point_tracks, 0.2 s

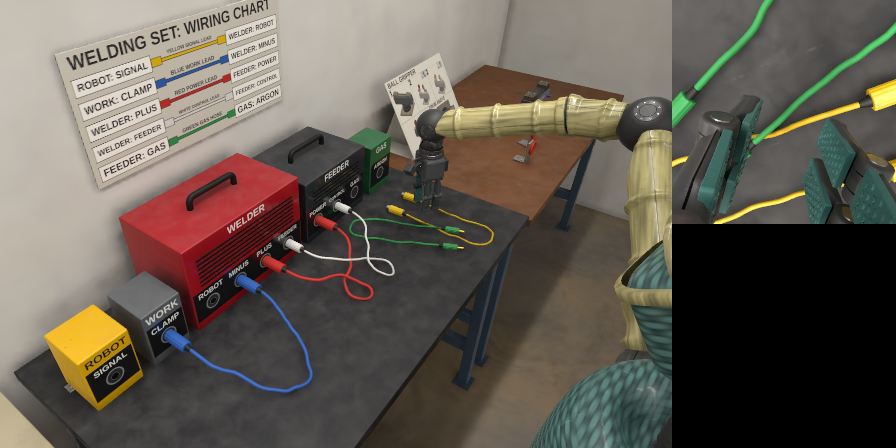R 258 -69 1471, 3 80 60, -28 -57 77, 41. Base. Camera 932, 0 -80 -60
0: (428.7, 162.2, 1.399)
1: (430.0, 204.7, 1.447)
2: (421.0, 193.2, 1.495)
base: (0.000, 0.000, 0.000)

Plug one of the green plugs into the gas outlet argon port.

0: (437.4, 165.0, 1.404)
1: (435.2, 207.7, 1.451)
2: (431.6, 195.6, 1.500)
